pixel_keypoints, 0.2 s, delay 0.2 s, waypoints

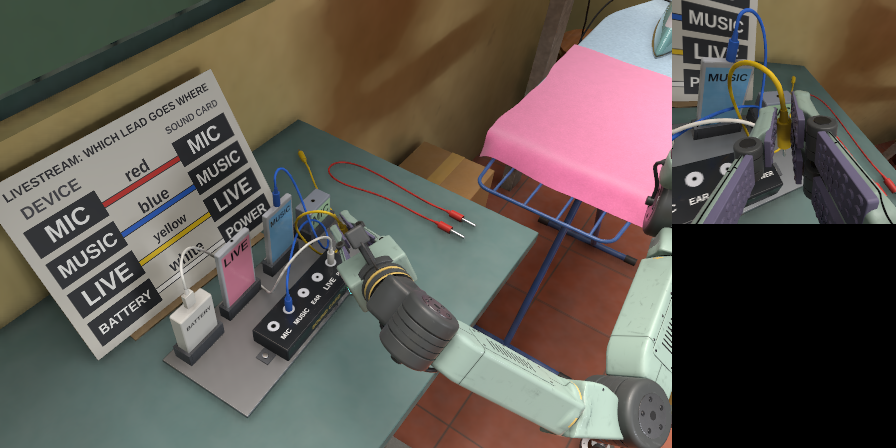R 14 10 887, -33 -45 83, 85 -52 5, 10. Base. Camera 810, 1 -71 -71

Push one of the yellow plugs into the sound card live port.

R543638522499567506510561511 B500500500
